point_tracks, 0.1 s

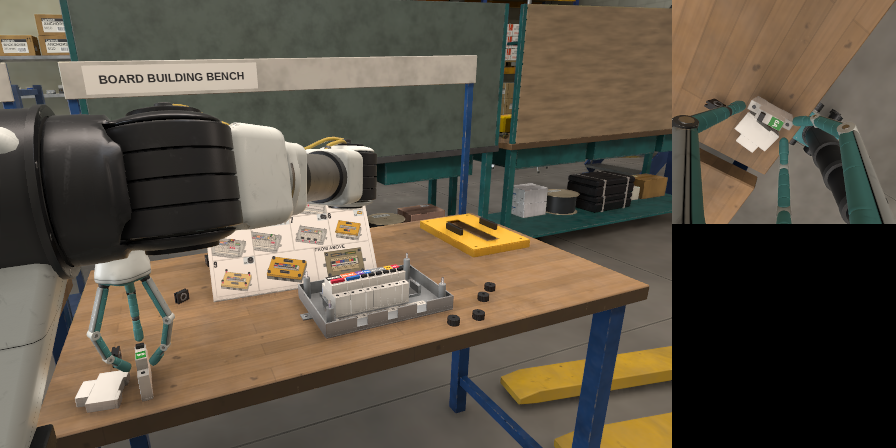R -320 218 736, 3 95 30, 40 27 -88, 65, tips 0 -72 199, 19 11 200, -20 11 200. Base. Camera 497, -3 -95 -30
0: (126.3, 289.7, 0.700)
1: (138.3, 343.4, 0.773)
2: (139.5, 370.7, 0.699)
3: (0.000, -0.072, 0.199)
4: (0.019, 0.011, 0.200)
5: (-0.020, 0.011, 0.200)
base: (0.000, 0.000, 0.000)

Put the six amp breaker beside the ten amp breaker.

0: (127.1, 294.8, 0.704)
1: (139.0, 347.7, 0.777)
2: (140.3, 375.4, 0.703)
3: (0.000, -0.073, 0.200)
5: (-0.019, 0.011, 0.200)
